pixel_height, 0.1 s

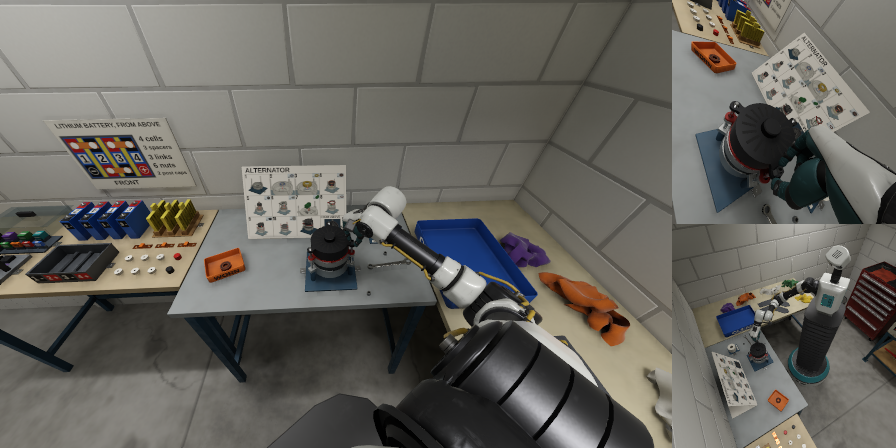R 52 550 543, 1 100 -1, -60 1 80, 8, tips 15 30 124, 16 63 125, 6 44 67, -10 40 59, -22 40 53. Base. Head -37 41. Camera 733, 0 66 75, 100 0 0

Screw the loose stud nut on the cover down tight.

R351239183500453501499t500500500i500500500m500499503r500500502l501499504
